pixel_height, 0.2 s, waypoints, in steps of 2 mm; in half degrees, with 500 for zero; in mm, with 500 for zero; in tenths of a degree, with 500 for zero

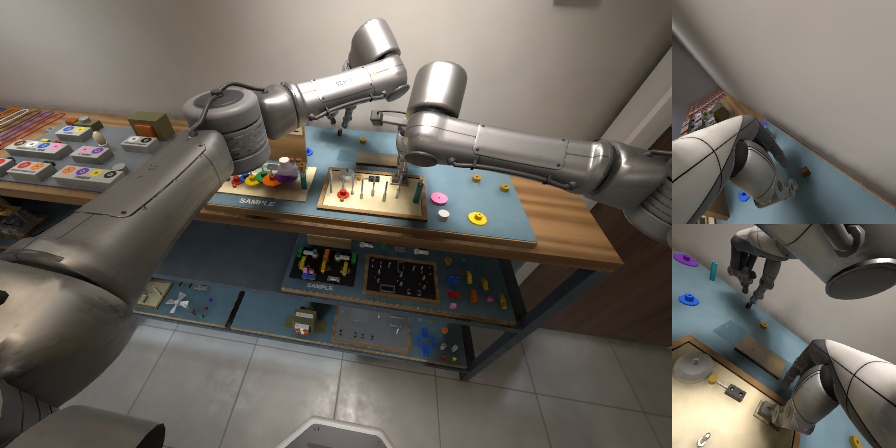R 151 379 533, -1 100 -1, 16 1 99, 13, tips 15 31 134, 16 73 135, 7 47 80, -11 44 71. L 7 360 719, 7 99 12, 85 0 -52, 9, tips 16 -32 134, 17 -69 136, 7 -47 81, -11 -44 71. Base. Camera 1297, 0 73 68, 100 0 0

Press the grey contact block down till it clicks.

R398174447501500499504t499497502i500500500m500500500r500500500 L339122462500496500499t501500500i500500500m500500500r500500500 B500500500
